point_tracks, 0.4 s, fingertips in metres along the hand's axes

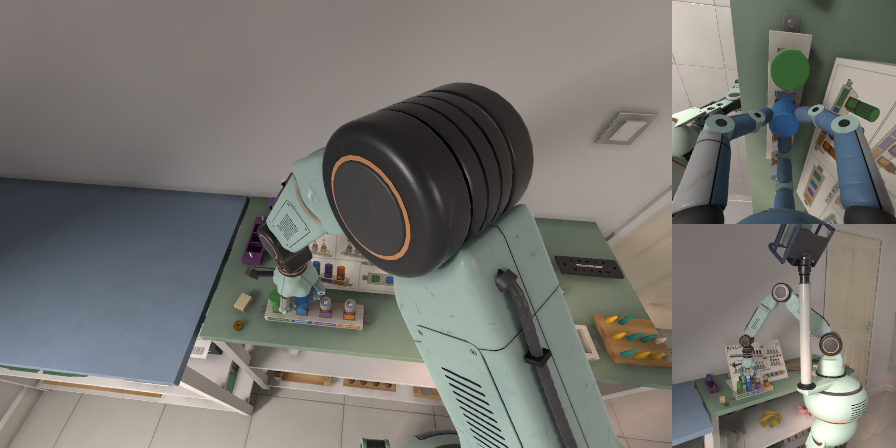R -85 176 706, 0 63 78, 51 -67 54, 29, tips 0 -22 146, 20 11 146, -19 12 146. Base. Camera 1562, 0 -62 -78
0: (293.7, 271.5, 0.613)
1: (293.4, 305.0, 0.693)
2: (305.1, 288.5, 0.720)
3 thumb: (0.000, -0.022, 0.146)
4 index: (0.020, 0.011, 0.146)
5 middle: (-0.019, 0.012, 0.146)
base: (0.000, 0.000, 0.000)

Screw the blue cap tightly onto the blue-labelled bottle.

0: (293.6, 271.2, 0.612)
1: (292.5, 298.8, 0.702)
2: (306.3, 294.3, 0.709)
3 thumb: (0.000, -0.010, 0.141)
4 index: (0.003, 0.004, 0.138)
5 middle: (-0.006, 0.000, 0.139)
